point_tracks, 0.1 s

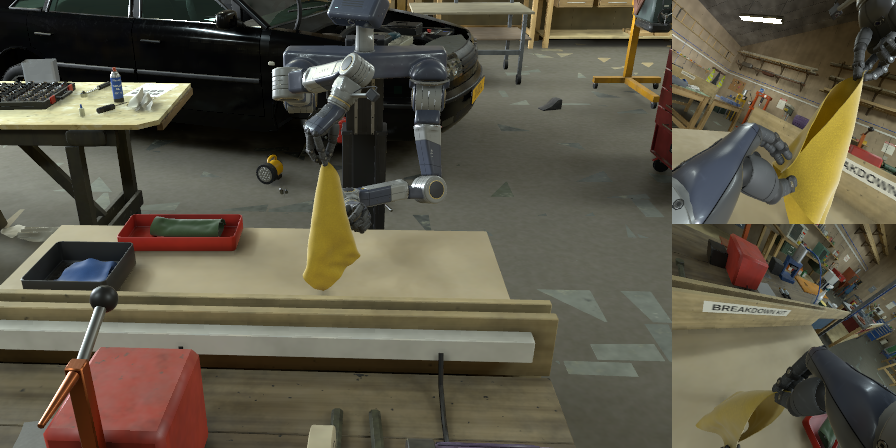R -30 -161 1653, 1 90 43, -82 25 -52, 0, tips 14 41 125, 23 49 125, 4 51 126, -10 43 56, -22 42 51. L 19 8 1814, -47 55 -69, -74 19 65, 22, tips 15 -28 125, 23 -65 125, 6 -66 125, -10 -40 66, -21 -39 59. Base. Camera 1744, -1 -90 -43
0: (322.3, 112.2, 1.602)
1: (326.4, 158.1, 1.659)
2: (319.8, 159.7, 1.648)
3: (0.014, 0.041, 0.125)
4: (0.023, 0.049, 0.125)
5: (0.004, 0.051, 0.126)
6: (-0.010, 0.043, 0.056)
7: (-0.022, 0.042, 0.051)
10: (360.9, 202.7, 1.897)
11: (336.1, 227.1, 1.827)
12: (347.5, 224.3, 1.800)
13: (0.015, -0.028, 0.125)
14: (0.023, -0.065, 0.125)
15: (0.006, -0.066, 0.125)
16: (-0.010, -0.040, 0.066)
17: (-0.021, -0.039, 0.059)
base: (0.000, 0.000, 0.000)

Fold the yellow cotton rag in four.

0: (322.3, 112.3, 1.602)
1: (326.4, 158.2, 1.659)
2: (319.8, 159.8, 1.648)
3: (0.018, 0.068, 0.113)
4: (0.020, 0.035, 0.120)
5: (0.005, 0.038, 0.118)
6: (-0.011, 0.043, 0.056)
10: (360.9, 202.9, 1.897)
11: (336.5, 227.3, 1.826)
12: (347.3, 224.6, 1.801)
13: (0.015, -0.031, 0.125)
14: (0.024, -0.063, 0.126)
15: (0.006, -0.064, 0.125)
16: (-0.010, -0.040, 0.067)
17: (-0.021, -0.039, 0.060)
